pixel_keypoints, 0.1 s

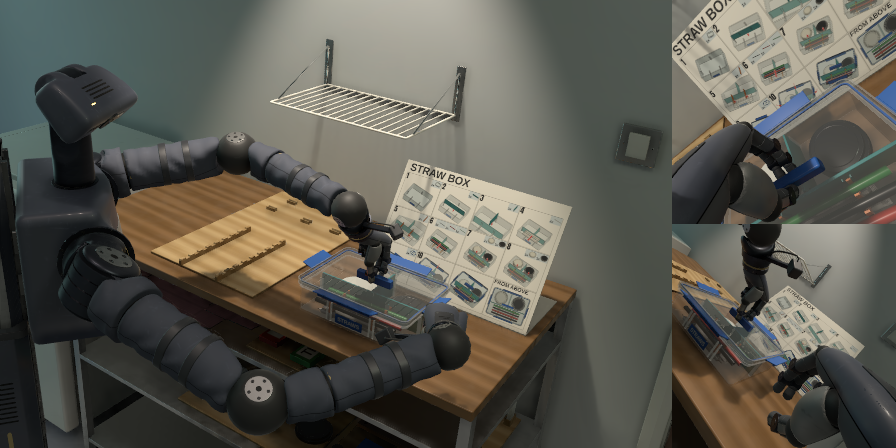R 179 220 1406, 1 57 82, 14 -81 57, 20, tips 15 29 125, 24 65 125, 6 64 125, -10 40 66, -22 39 59. L 87 113 1662, -5 90 44, -55 34 -76, 10, tips 15 -33 124, 23 -57 125, 6 -58 125, -10 -43 56, -22 -41 51. Base. Camera 1705, 6 -90 -43

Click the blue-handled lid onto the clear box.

R602610518594670516596651512t500507500i500495500m500495500r500500500l500500501 L542504500535577502540573498t501494498i500503499m500502499r500500500l500500500 B500500500
